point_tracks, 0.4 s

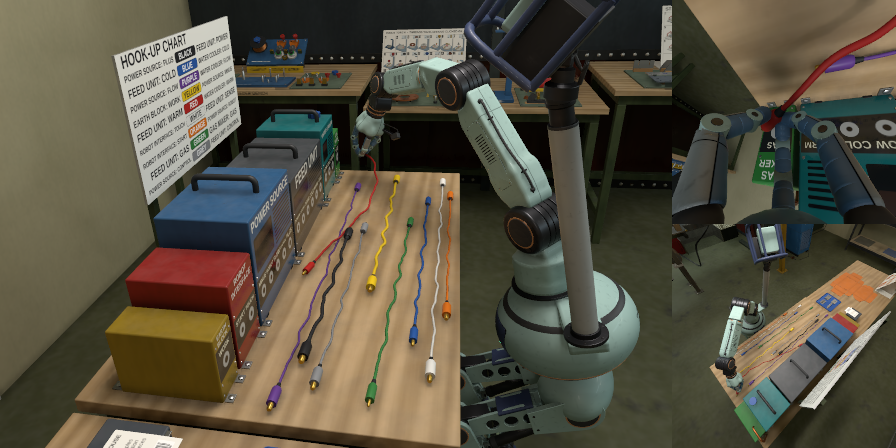R 78 -237 1797, -28 70 66, -82 19 -54, 7, tips 0 -25 145, 6 1 147, -4 1 147. Base. Camera 719, -5 -89 -46
0: (370.7, 120.4, 1.717)
1: (362.3, 150.0, 1.804)
2: (355.6, 151.0, 1.790)
3: (0.000, -0.025, 0.145)
4: (0.006, 0.001, 0.147)
5: (-0.004, 0.001, 0.147)
base: (0.000, 0.000, 0.000)

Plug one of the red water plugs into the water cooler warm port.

0: (372.6, 118.7, 1.711)
1: (362.1, 149.3, 1.794)
2: (354.3, 151.6, 1.762)
3: (0.000, -0.006, 0.137)
4: (-0.022, -0.013, 0.125)
5: (0.023, -0.013, 0.125)
